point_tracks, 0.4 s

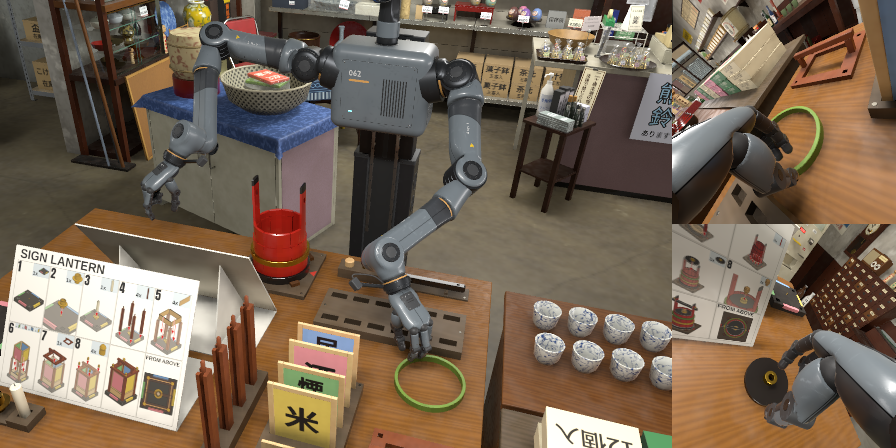R -484 -38 1567, -4 86 51, -79 29 -55, 33, tips 17 12 124, 27 80 125, 6 44 75, -13 41 66. L 162 283 1271, 3 89 45, -58 -35 73, 20, tips 17 -28 123, 25 -65 125, 6 -65 125, -13 -40 66. Base. Camera 938, 4 -86 -51
0: (155.6, 170.4, 1.506)
1: (169.9, 206.8, 1.582)
2: (151.8, 212.1, 1.553)
3: (0.017, 0.012, 0.124)
4: (0.027, 0.080, 0.125)
5: (0.006, 0.044, 0.075)
6: (-0.013, 0.041, 0.066)
10: (408.7, 304.6, 1.217)
11: (400.9, 344.1, 1.286)
12: (413.0, 353.4, 1.256)
13: (0.017, -0.028, 0.123)
14: (0.025, -0.065, 0.125)
15: (0.006, -0.065, 0.125)
16: (-0.013, -0.040, 0.066)
base: (0.000, 0.000, 0.000)

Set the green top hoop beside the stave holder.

0: (155.6, 170.7, 1.507)
1: (169.9, 207.1, 1.583)
2: (151.9, 212.4, 1.554)
3: (0.017, 0.013, 0.124)
4: (0.026, 0.080, 0.125)
5: (0.006, 0.044, 0.074)
10: (408.3, 305.4, 1.221)
11: (400.6, 344.7, 1.290)
12: (412.7, 354.0, 1.260)
